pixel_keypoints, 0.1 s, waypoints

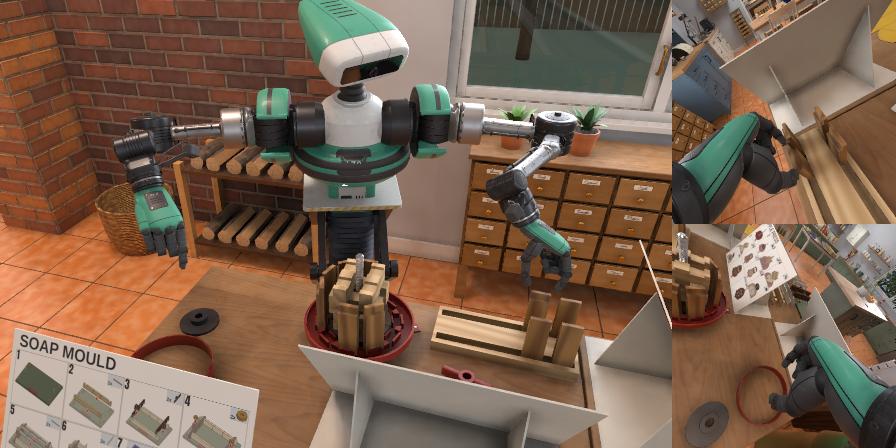R -310 61 974, 2 86 50, 53 42 -74, 28, tips 15 17 124, 15 77 125, 6 43 74, -10 40 66, -21 39 60. L 433 124 1041, -5 94 34, -95 -15 28, 28, tips 15 -17 124, 15 -76 125, 6 -43 74, -10 -40 66, -22 -39 60. Base. Camera 1598, -2 -86 -51

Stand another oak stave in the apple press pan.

R330464500338536503346555498t500500500i500500500m500500500r500500500l501500500 L714517506690593507717600505t500500500i500500500m500500500r500499500l500500500 B500500500
